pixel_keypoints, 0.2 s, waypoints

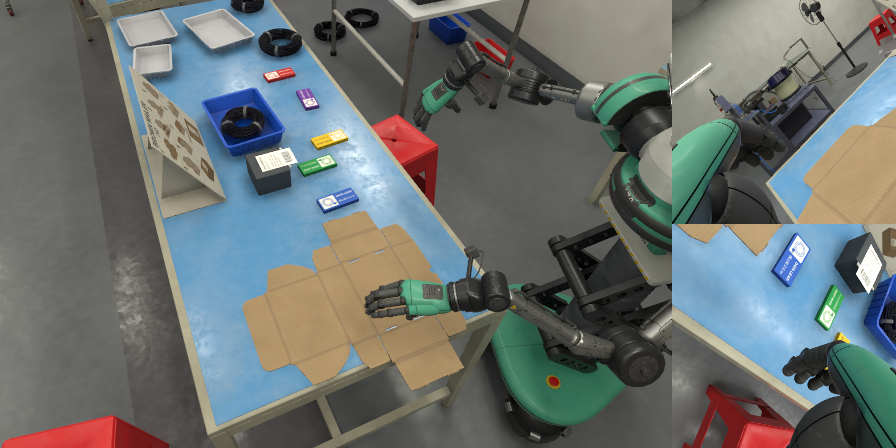R 299 -304 1329, 29 25 93, -90 41 17, 94, tips 15 -8 124, 21 101 125, 4 101 125, -12 102 122, -28 101 104. L 118 180 994, -52 52 67, 85 38 36, 93, tips 15 7 124, 21 -101 125, 4 -101 125, -12 -102 122, -28 -101 104. Base. Camera 1794, 1 -65 -76

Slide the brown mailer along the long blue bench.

R598310500622327499582355501t499500500i500501500m500500500r500500500l500500500 L589587500573635499533612501t500500500i500499500m500500500r500500500l500500500 B513446554
